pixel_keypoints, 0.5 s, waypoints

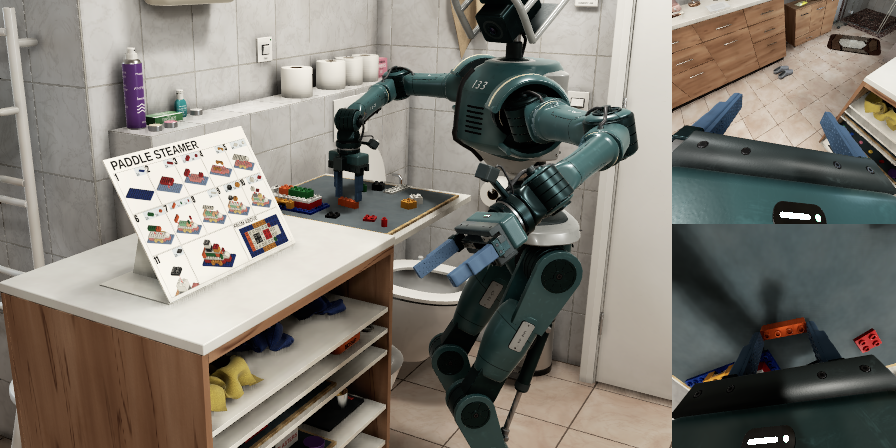R 35 -81 2213, 1 95 31, 73 20 -65, 61. L 148 69 1138, -79 57 -22, -29 -3 96, 110. Base. Camera 1506, 0 -95 -30

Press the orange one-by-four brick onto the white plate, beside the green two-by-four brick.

R511395501506455495517460507 L664500500584564500622577500 B500500500
